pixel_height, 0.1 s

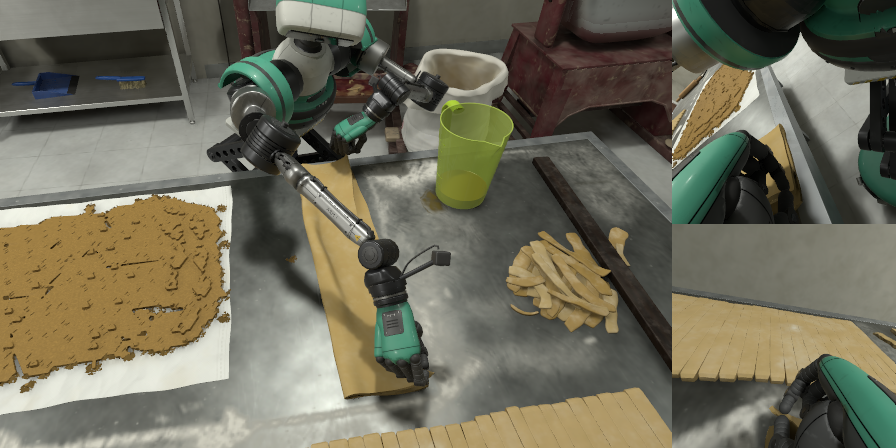R 148 747 399, 42 88 -21, -17 -16 -97, 0, tips 18 35 107, 19 52 110, 7 45 63, -10 43 56, -22 42 51. L 21 754 1037, -7 100 -6, 97 8 22, 0, tips 18 -36 107, 19 -51 108, 6 -45 63, -10 -43 56, -22 -42 51. Camera 783, 0 70 72, 100 1 0

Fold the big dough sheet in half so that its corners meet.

R424379024500500500500t502518490i504483487r500500500l500500500 L345159017500500500501t501484490i503515489m500500501r500500500l501501500
